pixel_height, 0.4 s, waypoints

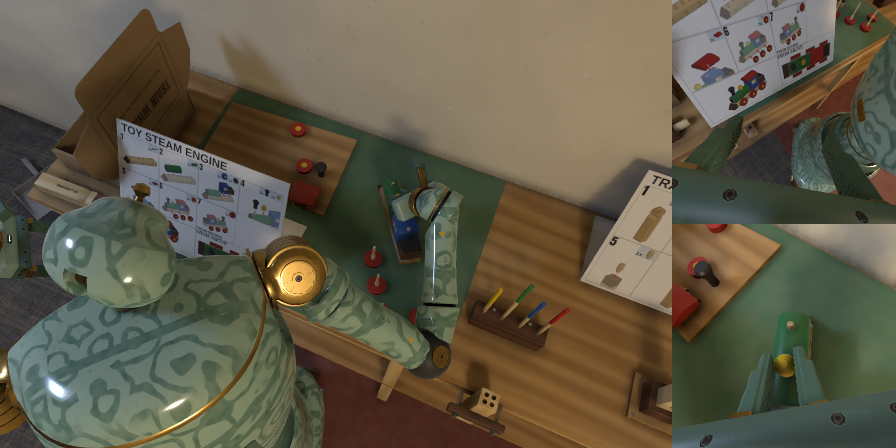R 137 1048 615, -30 77 56, 88 0 48, 21. L -545 913 418, 67 70 24, 34 0 -94, 84. Base. Camera 1131, -1 89 46, 100 1 0

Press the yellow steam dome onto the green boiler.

R397198072500500500479 L066249218 B500500500
